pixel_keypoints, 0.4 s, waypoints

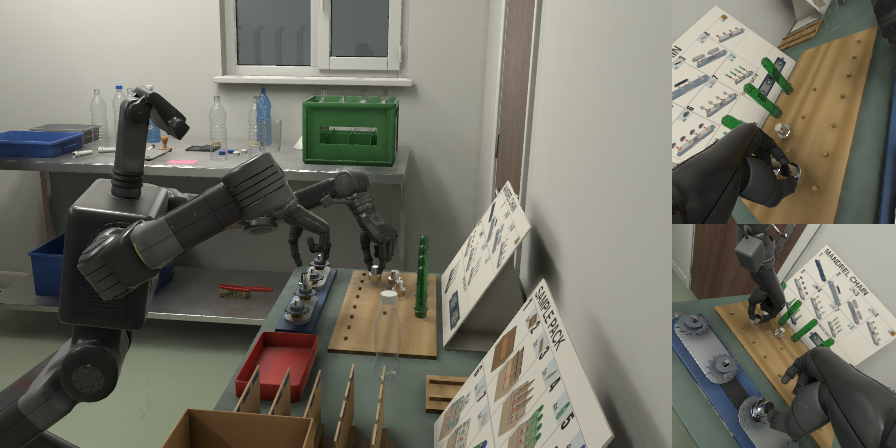R -56 82 1564, 0 96 27, 98 -6 20, 24, tips 15 20 124, 15 74 126, 7 44 74, -10 41 65, -22 40 59. L 98 109 1723, 0 96 27, -67 -20 71, 6, tips 15 -32 124, 15 -62 125, 7 -43 68, -10 -40 60, -21 -40 55. Base. Camera 1475, 1 -96 -27

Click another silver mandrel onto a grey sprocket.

R509474518504550520520547518t501500500i500500500m500500500r500500500l500499501 L518464503514532501520534505t502483494i503516494m500500497r500499497l500499498 B500500500
